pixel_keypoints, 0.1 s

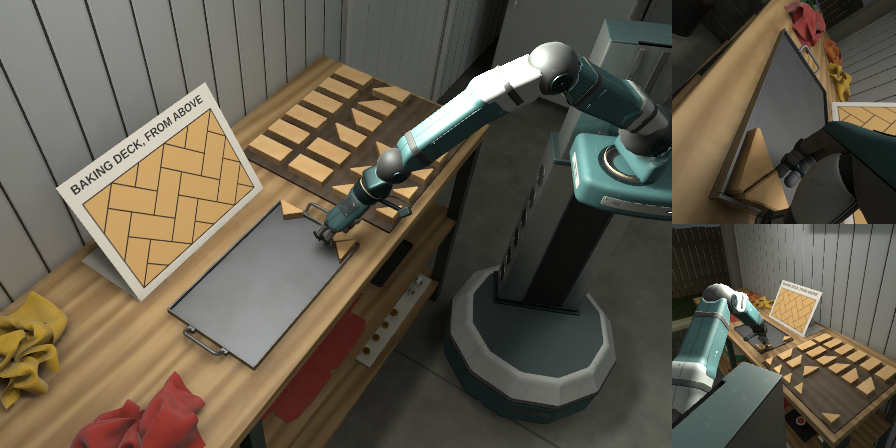R 1 24 1409, -17 41 90, -83 42 -35, 38, tips 15 20 124, 21 73 126, 4 73 125. Base. Camera 1114, 3 -65 -76

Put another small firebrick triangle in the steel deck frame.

R508469491508496491489509492t500500500i501500500 B500500500
